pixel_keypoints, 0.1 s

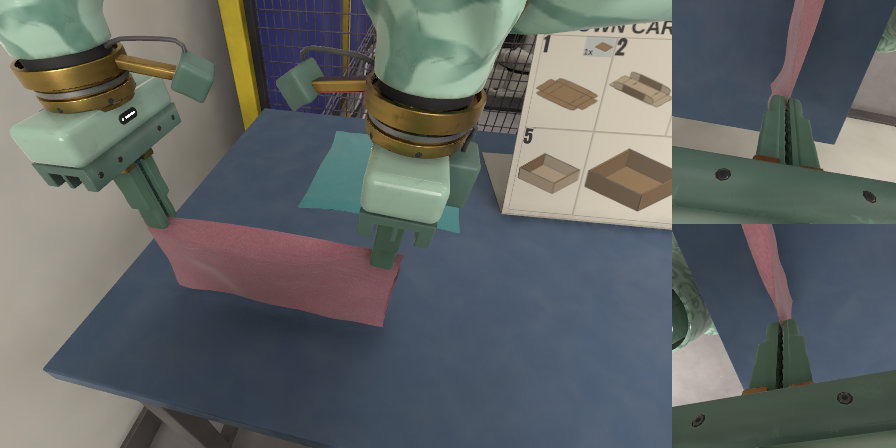R 44 24 301, -6 70 71, 22 -69 69, 2. L -181 -11 337, 5 72 70, -24 68 -69, 2. Base. Head 12 44. Camera 377, 0 -72 -70

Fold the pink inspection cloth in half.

R622370408576575424578539440 L269315422328510435343483448 B500500500
